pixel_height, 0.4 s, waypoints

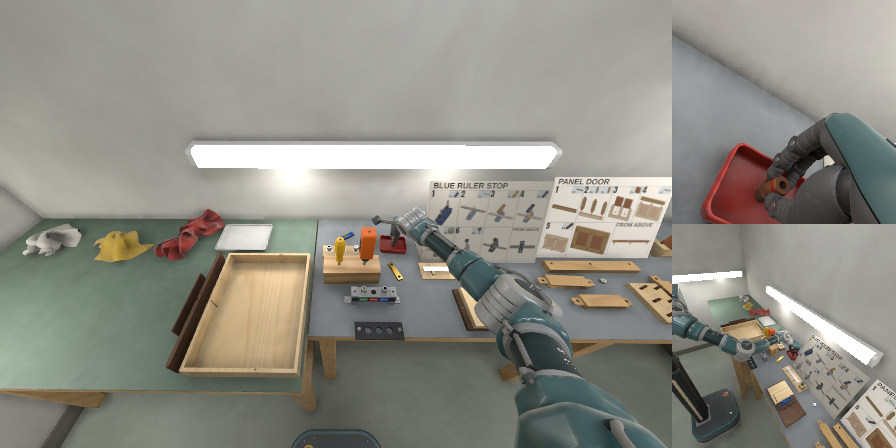R 225 666 581, 0 100 1, 17 -1 99, 9, tips 15 32 124, 24 57 126, 5 57 125, -10 43 55, -22 42 50. Base. Head 0 45. Camera 713, 0 71 70, 100 0 0

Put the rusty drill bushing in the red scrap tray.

R394237046500500500506t500498500i499504500m500503500r500500500l501499501 B500500500
